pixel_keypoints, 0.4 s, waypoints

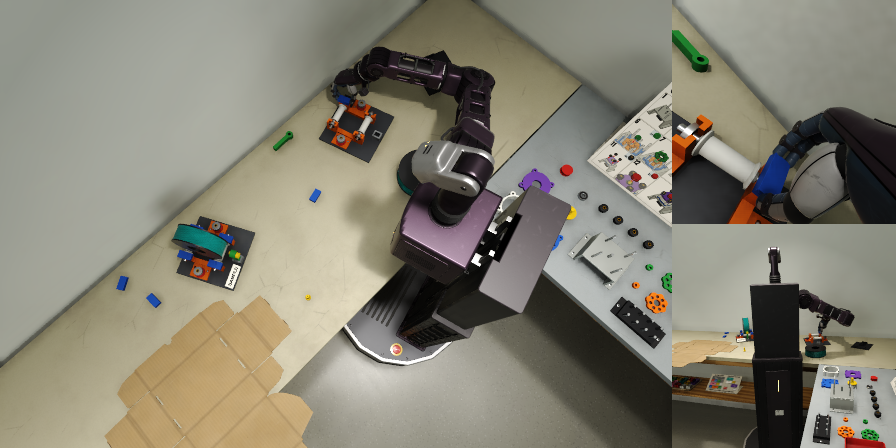R 26 -388 1419, 0 46 89, -88 -42 21, 34, tips 13 15 104, 20 61 105, 5 61 105, -9 35 47, -18 35 43. Base. Camera 1305, -1 -29 -96

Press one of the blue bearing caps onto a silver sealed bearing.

R508273497513317502502309499t502524494i499488497m500489497r500500500l500500500 B500500500
